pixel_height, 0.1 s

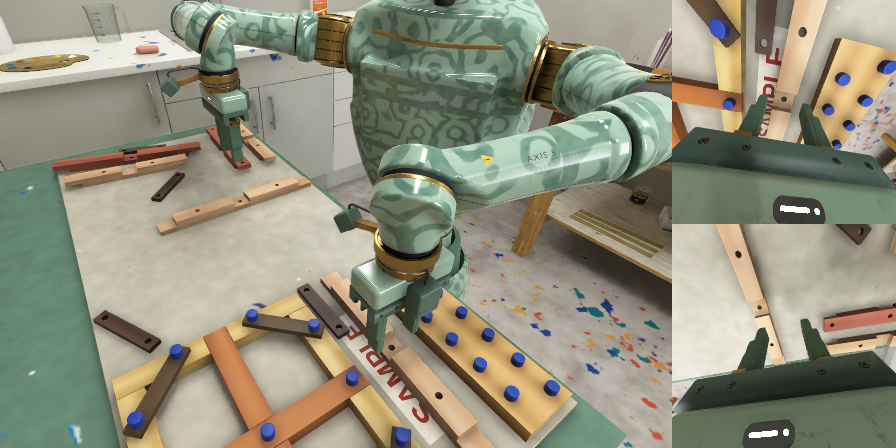R -202 343 700, 0 100 0, -57 0 82, 46. L 78 402 312, 0 100 0, 84 -1 54, 46. Base. Camera 454, 1 60 80, 100 -1 0

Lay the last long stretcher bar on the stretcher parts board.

R230149111 L393332049500500500500
